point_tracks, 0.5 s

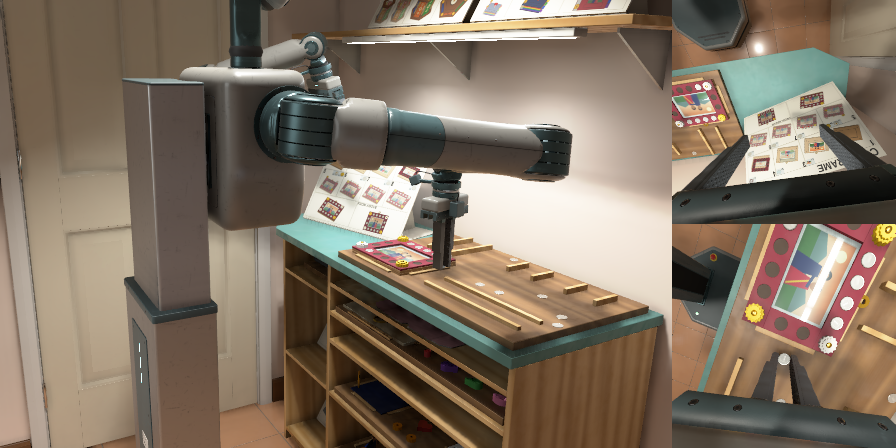R 257 94 1555, -2 97 25, 71 -16 68, 21. L 0 -274 1909, 24 89 38, -49 -22 84, 128. Base. Camera 524, 2 -97 -25
0: (443.6, 213.7, 1.525)
1: (435.7, 263.4, 1.541)
2: (445.8, 260.0, 1.569)
10: (325.0, 92.2, 1.864)
11: (323.3, 128.7, 1.972)
12: (347.6, 133.7, 1.847)
base: (0.000, 0.000, 0.000)

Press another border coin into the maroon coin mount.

0: (402.8, 196.0, 1.583)
1: (395.9, 244.0, 1.599)
2: (405.8, 241.2, 1.625)
10: (324.7, 92.2, 1.864)
11: (323.0, 128.7, 1.972)
12: (347.3, 133.7, 1.847)
